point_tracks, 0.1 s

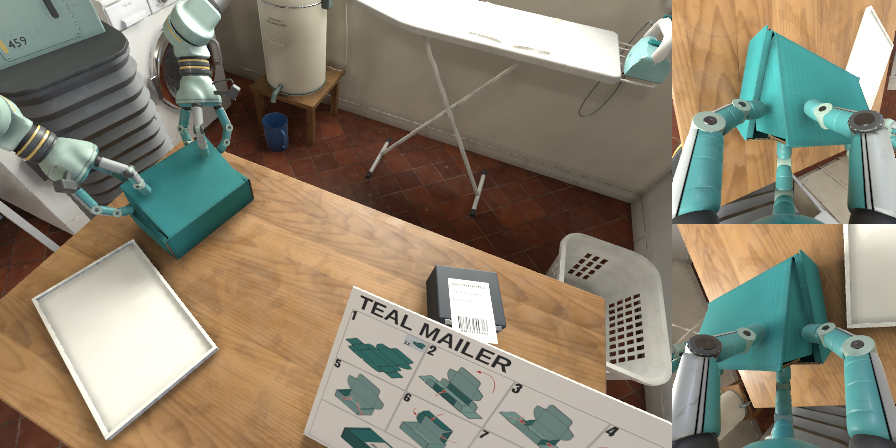R -402 -58 671, 54 44 72, -84 33 43, 47, tips 0 -31 147, 26 15 147, -29 16 146. L -290 -170 758, 3 95 32, 19 31 -93, 47, tips 0 32 147, 26 -15 147, -29 -16 147. Base. Camera 1466, 5 -58 -81
0: (65.6, 159.2, 0.585)
1: (142.6, 187.8, 0.657)
2: (123.1, 200.1, 0.685)
3: (0.000, -0.031, 0.147)
4: (0.026, 0.015, 0.147)
5: (-0.029, 0.016, 0.146)
10: (197.2, 90.1, 0.719)
11: (203.1, 149.1, 0.726)
12: (208.1, 146.0, 0.789)
13: (0.000, 0.032, 0.147)
14: (0.026, -0.015, 0.147)
15: (-0.029, -0.016, 0.147)
base: (0.000, 0.000, 0.000)

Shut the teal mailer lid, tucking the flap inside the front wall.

0: (70.3, 157.2, 0.596)
1: (143.4, 190.0, 0.665)
2: (123.1, 202.6, 0.689)
3: (0.000, -0.030, 0.146)
5: (-0.027, 0.015, 0.146)
10: (192.7, 92.6, 0.721)
11: (203.3, 151.3, 0.733)
12: (209.8, 147.0, 0.795)
13: (0.000, 0.032, 0.146)
14: (0.028, -0.016, 0.146)
15: (-0.026, -0.016, 0.147)
